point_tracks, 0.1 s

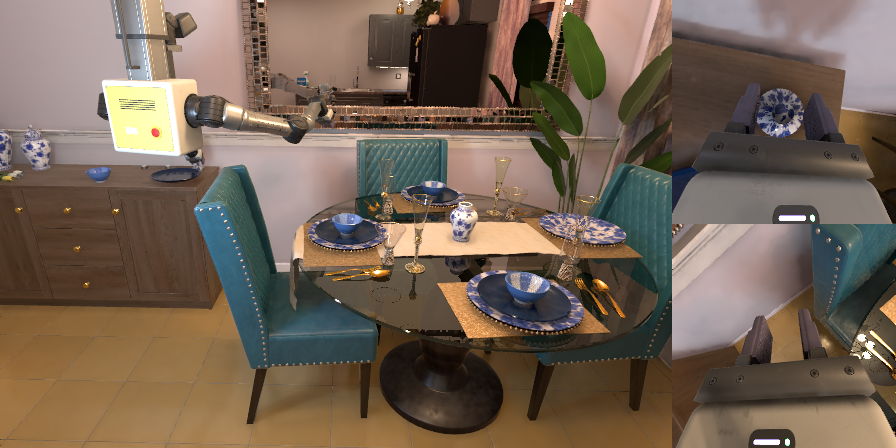R -39 -541 2238, 33 42 85, 88 20 -43, 35. L -848 -386 2535, 0 34 94, 100 2 -1, 55. Base. Camera 680, 1 -92 -39
0: (320.0, 108.7, 2.136)
1: (323.5, 122.7, 2.250)
2: (332.3, 123.6, 2.226)
10: (190.3, 150.1, 2.423)
11: (202.9, 160.2, 2.535)
12: (190.8, 160.0, 2.536)
base: (0.000, 0.000, 0.000)

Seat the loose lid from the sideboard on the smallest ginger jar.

0: (319.9, 108.7, 2.136)
1: (323.4, 122.7, 2.250)
2: (332.3, 123.6, 2.226)
10: (190.3, 150.1, 2.423)
11: (202.8, 160.1, 2.535)
12: (190.6, 159.9, 2.535)
